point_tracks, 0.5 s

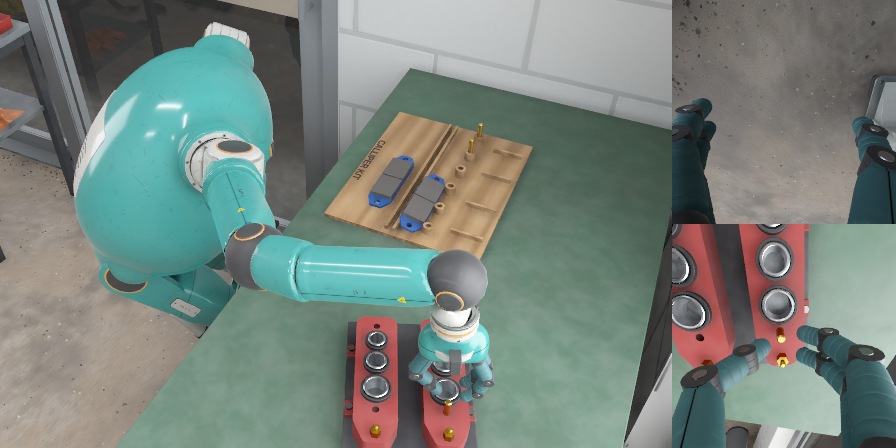R 162 229 1005, 9 70 71, 99 -2 -10, 23, tips 0 -21 145, 12 20 147, -12 19 146. L -256 93 2249, 0 73 68, 10 68 -73, 126, tips 0 75 145, 12 -74 147, -12 -74 147. Base. Camera 1812, 0 -73 -68
0: (452.7, 335.9, 0.919)
1: (434.7, 385.5, 1.007)
2: (465.9, 385.6, 1.002)
3: (0.000, -0.021, 0.145)
4: (0.012, 0.020, 0.147)
5: (-0.012, 0.019, 0.146)
10: (250.9, 224.9, 2.167)
11: (254.2, 269.4, 2.196)
12: (253.6, 236.6, 2.302)
13: (0.000, 0.075, 0.145)
14: (0.012, -0.074, 0.147)
15: (-0.012, -0.074, 0.147)
base: (0.000, 0.000, 0.000)

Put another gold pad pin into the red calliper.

0: (461.0, 261.4, 1.006)
1: (443.8, 313.2, 1.093)
2: (472.7, 313.0, 1.089)
10: (250.9, 224.9, 2.167)
11: (254.3, 269.4, 2.196)
12: (253.6, 236.6, 2.302)
